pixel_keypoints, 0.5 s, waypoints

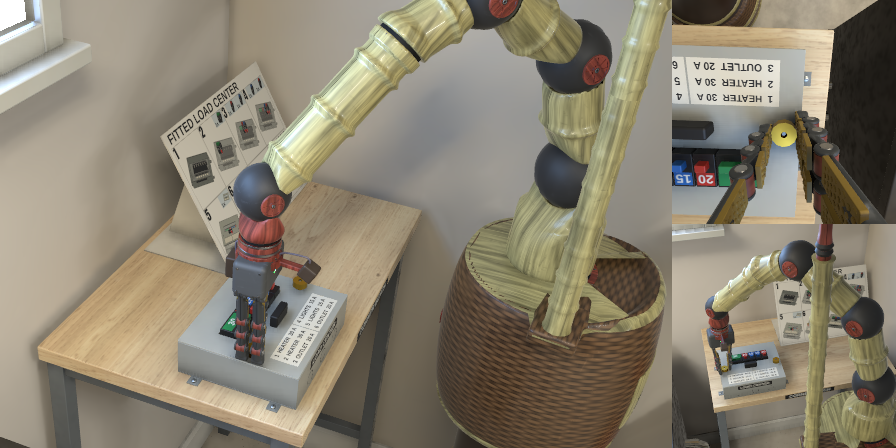R -129 189 1334, -9 84 53, -26 49 -83, 24. Camera 975, 10 -84 -53

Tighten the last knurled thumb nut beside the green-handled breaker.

R422585500431676489406676511
